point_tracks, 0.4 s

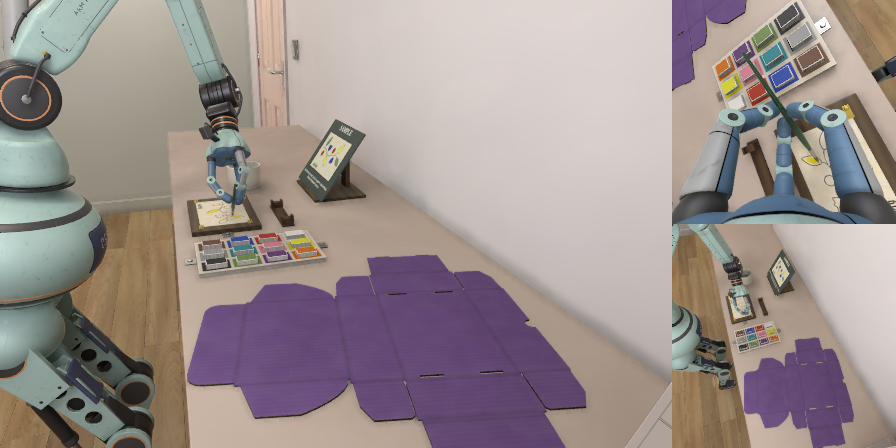R -214 -58 1108, 20 93 -31, -66 36 66, 10, tips 0 -13 146, 10 6 145, -12 7 147. Base. Camera 418, 0 -94 -35
0: (226.3, 145.3, 1.145)
1: (237.6, 192.6, 1.098)
2: (230.2, 198.2, 1.118)
3: (0.000, -0.013, 0.146)
4: (0.010, 0.006, 0.145)
5: (-0.012, 0.007, 0.147)
base: (0.000, 0.000, 0.000)

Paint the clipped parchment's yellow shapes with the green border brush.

0: (226.9, 145.6, 1.141)
1: (237.0, 194.1, 1.097)
2: (231.9, 197.8, 1.111)
3: (0.000, -0.012, 0.146)
4: (0.006, 0.003, 0.143)
5: (-0.009, 0.007, 0.146)
